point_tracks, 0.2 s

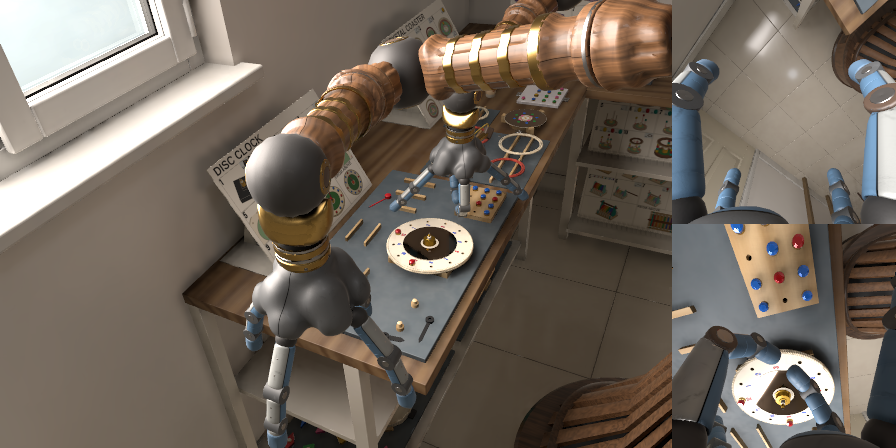R 281 -38 1344, 10 80 59, 1 59 -81, 18, tips 0 -19 163, 146 0 158, 0 19 163, -146 0 158. L -14 178 738, 12 80 59, 48 -56 67, 195, tips 0 110 179, 110 0 179, 0 -110 179, -110 0 179. Camera 867, -11 -80 -59
0: (458.5, 161.0, 1.273)
1: (456.1, 201.6, 1.359)
2: (459.0, 211.0, 1.329)
3: (0.000, -0.019, 0.163)
4: (0.146, 0.000, 0.158)
5: (0.000, 0.019, 0.163)
6: (-0.146, 0.000, 0.158)
10: (310.7, 295.3, 0.668)
11: (362.3, 308.1, 0.811)
12: (277.5, 433.7, 0.666)
13: (0.000, 0.110, 0.179)
14: (0.110, 0.000, 0.179)
15: (0.000, -0.110, 0.179)
16: (-0.110, 0.000, 0.179)

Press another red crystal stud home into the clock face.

0: (472.2, 150.6, 1.307)
1: (468.9, 190.6, 1.394)
2: (472.8, 199.6, 1.363)
3: (0.000, -0.018, 0.163)
4: (0.145, 0.000, 0.158)
6: (-0.145, 0.000, 0.158)
10: (310.8, 295.5, 0.668)
11: (362.2, 308.3, 0.811)
12: (277.4, 433.9, 0.666)
